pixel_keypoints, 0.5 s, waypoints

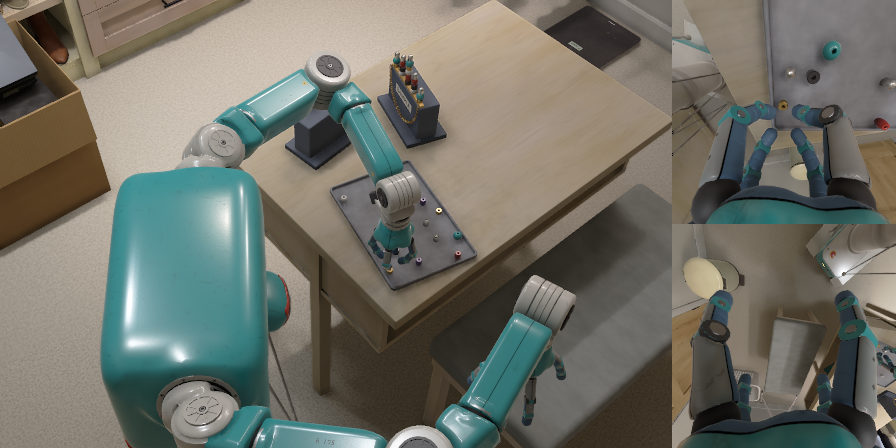R 292 247 1351, -1 62 79, -8 -78 61, 126, tips 0 -73 123, 72 0 123, 0 72 123, -72 0 123. L 119 70 1794, -1 62 78, 33 -74 59, 28, tips 0 21 123, 20 0 123, 0 -20 123, -20 0 123. Base. Camera 1514, 1 -62 -79

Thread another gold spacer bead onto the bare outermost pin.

R693670500t500500500m500500500r500500500 L557508513556551509552567515t500492497i491500496m500510496r510500496 B500500500
